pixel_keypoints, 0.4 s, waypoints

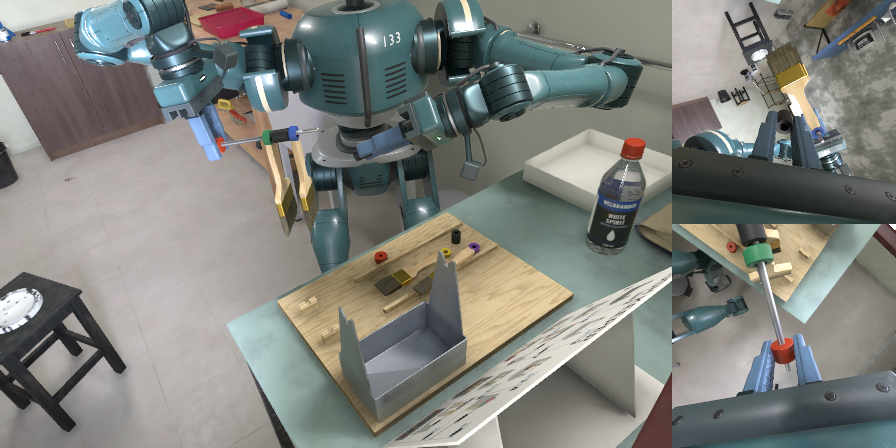R -186 -120 720, 25 79 55, -17 60 -78, 23. L 50 -114 711, -86 31 40, -42 0 -91, 17. Base. Camera 1433, -13 -79 -61

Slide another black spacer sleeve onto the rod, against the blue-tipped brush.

R348273500383379488379388512 L596334434510353428513358410 B500500500
